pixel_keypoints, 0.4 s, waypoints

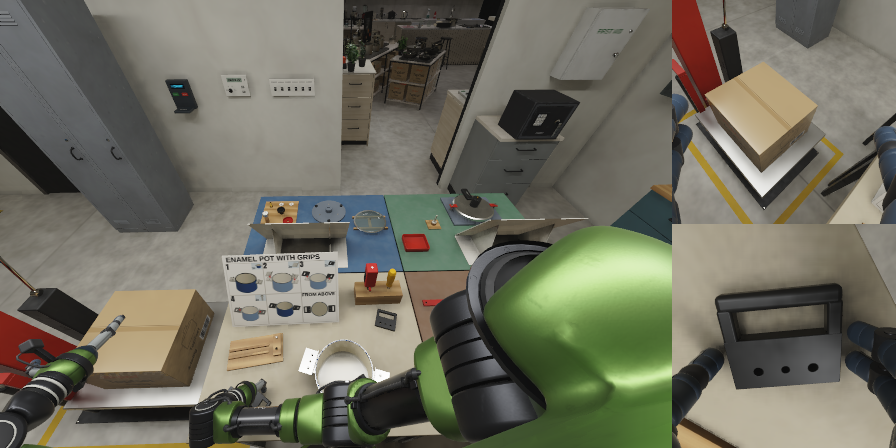R -266 578 766, 0 71 71, -51 61 -61, 87, tips 0 -53 145, 12 52 147, -12 52 146. L -580 271 551, -60 -6 80, 71 -50 50, 126, tips 0 75 145, 12 -74 147, -12 -74 147. Base. Camera 1848, 0 -71 -71

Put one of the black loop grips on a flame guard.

R406759500424751488407789513t500520499i500485500m500484500 L230719500 B500500500
